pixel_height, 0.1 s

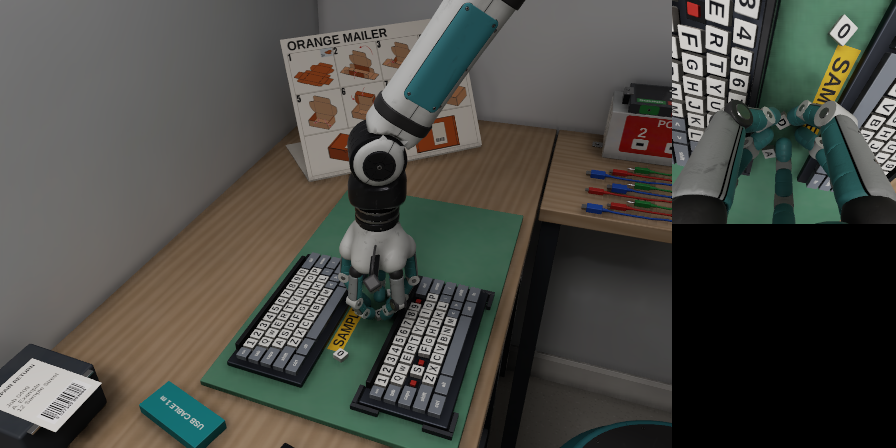R 39 590 669, 1 100 0, -49 0 87, 24, tips 0 -19 147, 18 -6 146, 12 16 146, -12 16 146, -19 -6 146. Camera 625, -2 55 83, 100 4 0

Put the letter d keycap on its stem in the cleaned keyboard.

R377306029500500500501t500500500i500500500m500500500r500500500l500500500
